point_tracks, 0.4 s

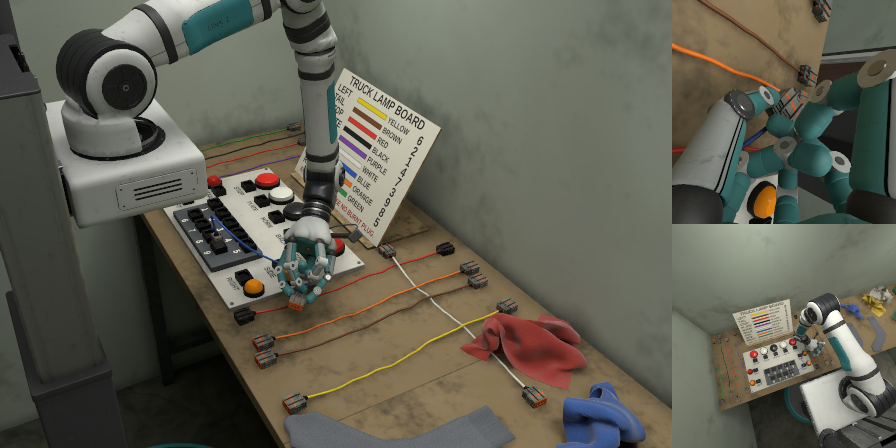R -70 131 1334, -18 92 -35, -97 -23 -11, 15, tips 0 -21 151, 25 -8 108, -5 -6 133, -6 17 144, 20 7 93. Base. Camera 894, 1 -84 -54
0: (311.0, 233.4, 1.376)
1: (307.6, 293.0, 1.336)
2: (290.0, 289.0, 1.332)
3: (0.000, -0.021, 0.151)
4: (0.025, -0.008, 0.108)
5: (-0.005, -0.006, 0.133)
6: (-0.006, 0.017, 0.144)
7: (0.020, 0.007, 0.093)
base: (0.000, 0.000, 0.000)

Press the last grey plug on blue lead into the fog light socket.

0: (292.5, 208.5, 1.351)
1: (304.8, 269.1, 1.346)
2: (295.5, 270.2, 1.336)
3: (0.000, -0.001, 0.141)
4: (0.026, -0.008, 0.109)
6: (-0.002, -0.003, 0.133)
7: (0.019, 0.007, 0.094)
